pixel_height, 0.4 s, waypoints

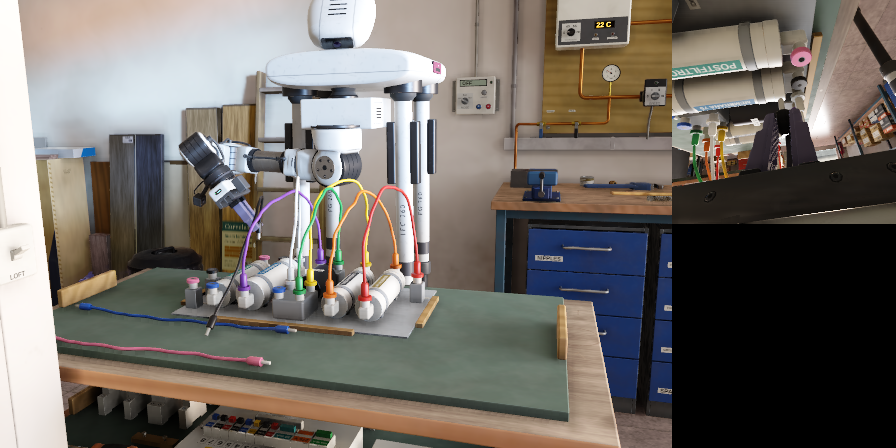R -195 265 1422, 60 79 -12, 19 1 98, 13. Base. Camera 429, 0 18 98, 100 2 0

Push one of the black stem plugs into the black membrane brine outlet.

R279238126500489494487
